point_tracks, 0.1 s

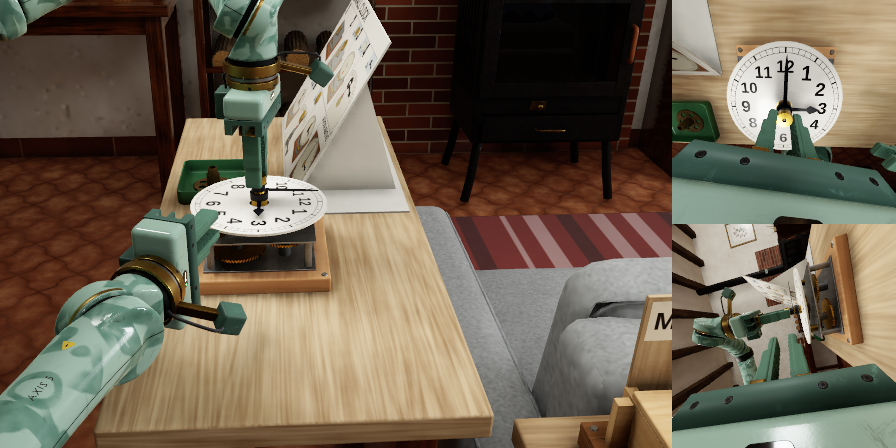R -144 4 856, 26 -44 86, -2 89 46, 14. L -103 -65 996, -1 88 47, -13 46 -88, 20. Base. Camera 1304, 1 -89 -46
0: (155.6, 281.1, 0.753)
1: (204.8, 213.0, 0.848)
2: (206.5, 239.8, 0.864)
10: (251.6, 83.2, 0.939)
11: (251.9, 179.2, 0.978)
12: (258.8, 166.7, 1.013)
base: (0.000, 0.000, 0.000)

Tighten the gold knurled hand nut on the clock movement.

0: (155.8, 281.6, 0.753)
1: (205.0, 213.3, 0.848)
2: (206.7, 240.1, 0.864)
10: (252.6, 83.8, 0.939)
11: (251.1, 176.2, 0.988)
12: (260.9, 171.1, 1.002)
base: (0.000, 0.000, -0.001)
